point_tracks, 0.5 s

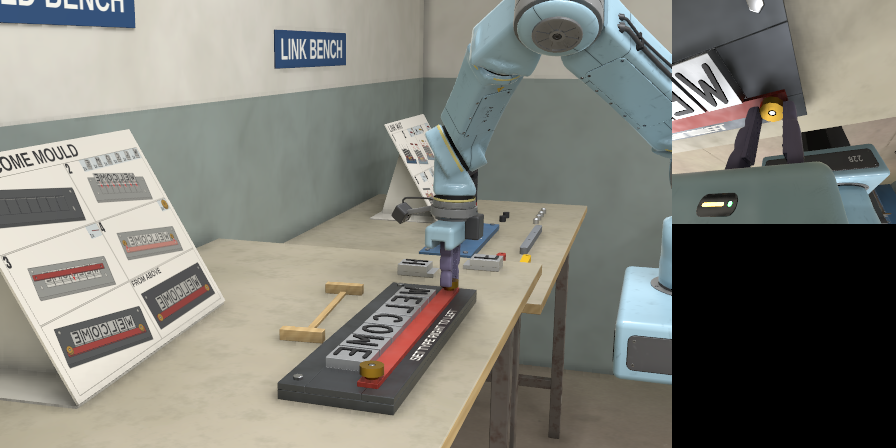R 177 76 1348, -1 98 19, 40 -18 90, 25. Camera 383, 0 -98 -19
0: (453.4, 195.4, 1.324)
1: (446.7, 276.3, 1.327)
2: (455.0, 269.6, 1.368)

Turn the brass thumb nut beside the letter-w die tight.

0: (455.6, 196.4, 1.321)
1: (446.3, 276.3, 1.332)
2: (459.7, 271.8, 1.358)
